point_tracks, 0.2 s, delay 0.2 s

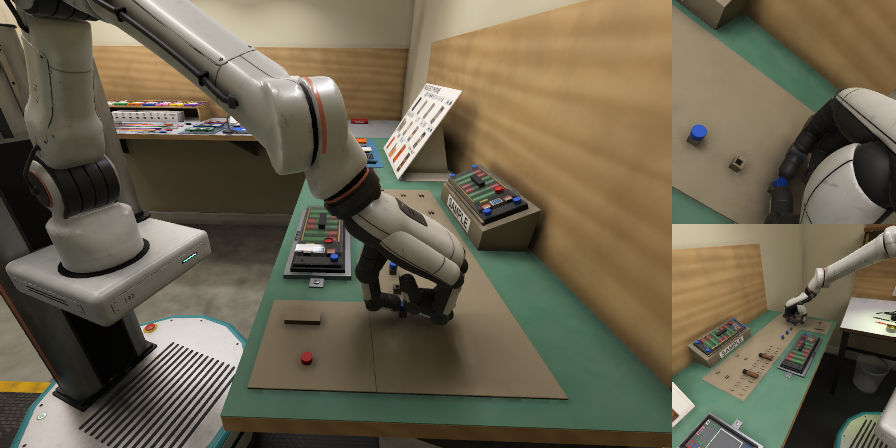R 98 125 433, -1 89 46, 100 2 -2, 1, tips 24 50 155, 26 82 157, 9 61 105, -14 57 94, -30 55 84. Base. Camera 1143, 1 -89 -46
0: (414.3, 237.6, 0.378)
1: (396.4, 310.5, 0.433)
2: (411.0, 310.9, 0.433)
3: (0.024, 0.050, 0.155)
4: (0.026, 0.082, 0.157)
5: (0.009, 0.061, 0.105)
6: (-0.014, 0.057, 0.094)
7: (-0.030, 0.055, 0.084)
base: (0.000, 0.000, 0.000)

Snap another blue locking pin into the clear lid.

0: (414.4, 237.7, 0.378)
1: (396.7, 310.5, 0.433)
2: (410.8, 310.9, 0.433)
3: (0.025, 0.058, 0.150)
4: (0.027, 0.073, 0.152)
5: (0.009, 0.061, 0.100)
6: (-0.014, 0.057, 0.090)
7: (-0.029, 0.056, 0.080)
